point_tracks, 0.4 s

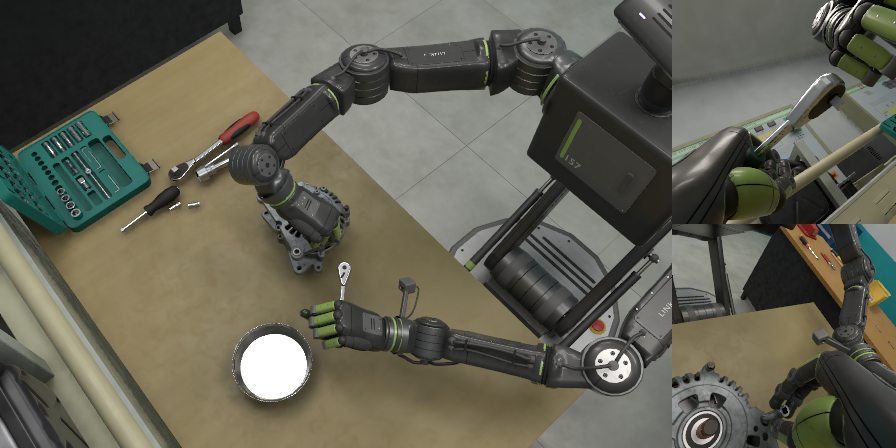R -32 18 1206, -1 48 88, 93 32 -16, 5, tips 14 38 124, 24 58 125, 6 57 124, -11 43 56, -22 42 51. L -57 173 1105, -94 20 29, 35 51 79, 0, tips 26 -67 106, 21 -44 62, 5 -40 64, -10 -36 59, -18 -33 50. Camera 1968, -1 -47 -88
0: (316.8, 200.0, 1.100)
1: (311.8, 230.4, 1.208)
2: (323.9, 234.6, 1.204)
3: (0.014, 0.038, 0.124)
4: (0.024, 0.058, 0.125)
5: (0.006, 0.057, 0.124)
6: (-0.011, 0.043, 0.056)
7: (-0.022, 0.042, 0.051)
10: (368.1, 312.8, 1.071)
11: (304.0, 325.9, 1.113)
12: (299.4, 321.5, 1.098)
13: (0.026, -0.067, 0.106)
14: (0.021, -0.044, 0.062)
15: (0.005, -0.040, 0.064)
16: (-0.010, -0.036, 0.059)
17: (-0.018, -0.033, 0.050)

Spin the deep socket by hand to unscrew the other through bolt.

0: (316.9, 198.8, 1.101)
1: (314.1, 222.8, 1.216)
2: (322.0, 240.1, 1.198)
3: (0.014, 0.030, 0.124)
4: (0.024, 0.064, 0.125)
5: (0.006, 0.065, 0.125)
6: (-0.011, 0.042, 0.061)
7: (-0.022, 0.040, 0.056)
10: (368.0, 312.4, 1.071)
11: (303.9, 325.5, 1.113)
12: (299.3, 321.0, 1.098)
13: (0.027, -0.084, 0.091)
14: (0.020, -0.040, 0.061)
15: (0.005, -0.040, 0.063)
16: (-0.012, -0.038, 0.057)
17: (-0.016, -0.036, 0.049)
